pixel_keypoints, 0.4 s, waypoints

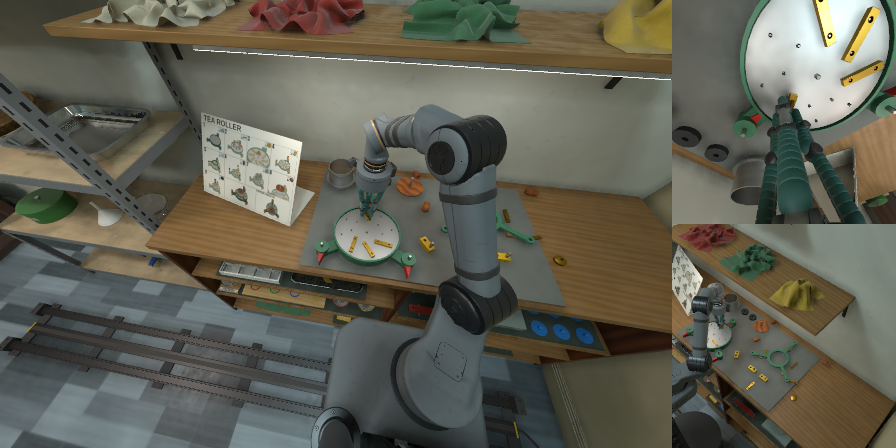R 108 -44 784, 0 59 81, -8 80 -59, 19. Base. Camera 675, 0 -59 -81

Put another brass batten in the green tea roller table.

R534445510530477505530486513 B500500500
